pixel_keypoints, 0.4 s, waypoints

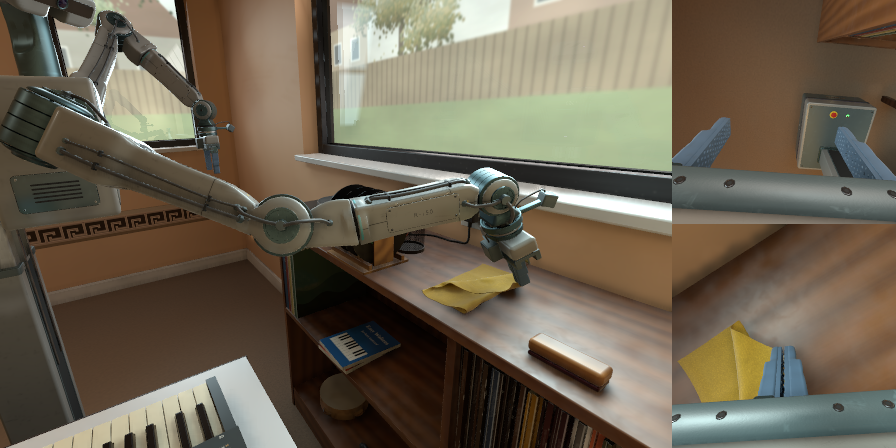R 367 106 684, 47 78 41, 13 39 -91, 1. L -465 -210 1303, 3 95 30, 52 24 -82, 110. Camera 355, -3 -95 -30

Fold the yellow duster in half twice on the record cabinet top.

R649462592666529572669533581 L372367501381419500373413500
